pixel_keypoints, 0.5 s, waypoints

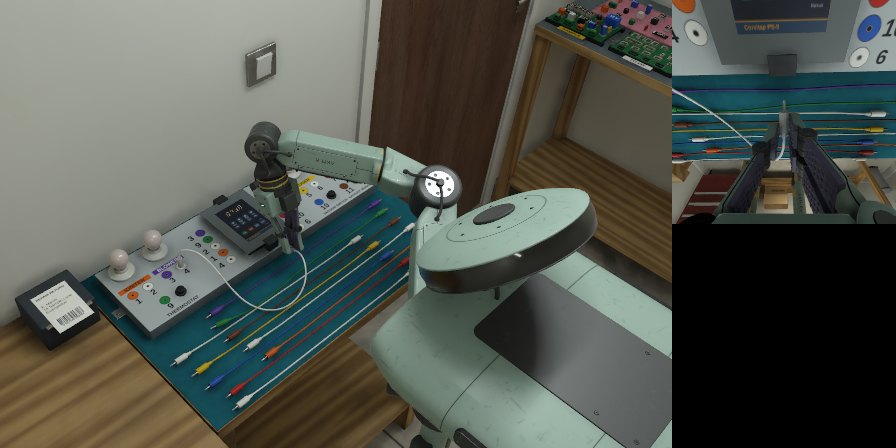R -101 43 1604, 19 85 50, 73 -46 51, 12. Base. Camera 2112, 5 -71 -70

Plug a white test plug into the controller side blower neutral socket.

R435462512445535513453526511 B500500500
